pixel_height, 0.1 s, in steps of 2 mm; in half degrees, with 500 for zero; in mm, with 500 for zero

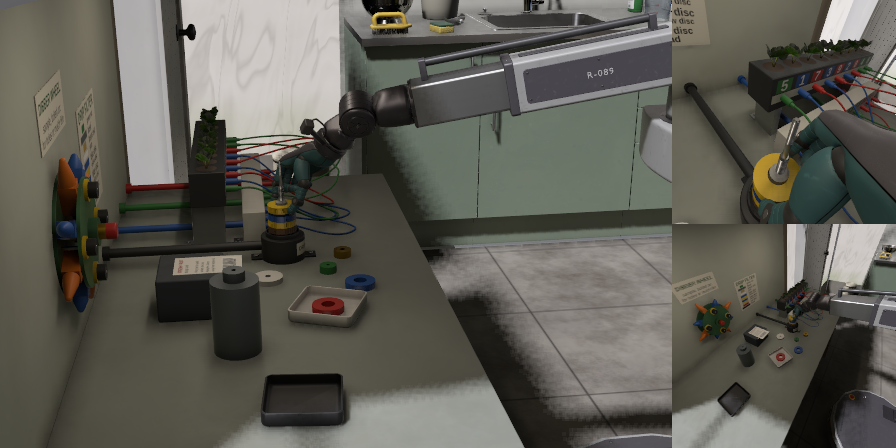R -112 579 1756, -34 90 -27, -57 3 82, 27, tips 15 14 122, 15 78 123, 6 34 82, -9 30 75, -17 31 66. Camera 1486, -1 33 94, 100 2 0

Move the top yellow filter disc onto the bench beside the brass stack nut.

R281191466500500500485t501518497i502481498m500499496r500499497l501499496
